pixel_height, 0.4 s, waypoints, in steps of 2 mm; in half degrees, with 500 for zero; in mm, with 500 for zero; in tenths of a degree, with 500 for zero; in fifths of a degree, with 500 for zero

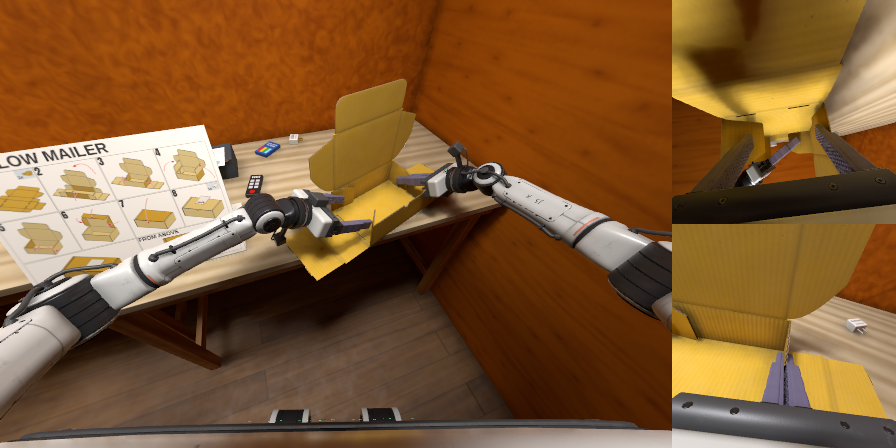R 214 448 589, -55 51 66, 77 -1 64, 3. L 45 436 432, 70 49 51, -59 0 81, 105. Base. Head -1 49. Camera 1283, 0 75 66, 100 0 0

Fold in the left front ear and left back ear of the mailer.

R399181414498496500497 L330213439500503507488 B500500500
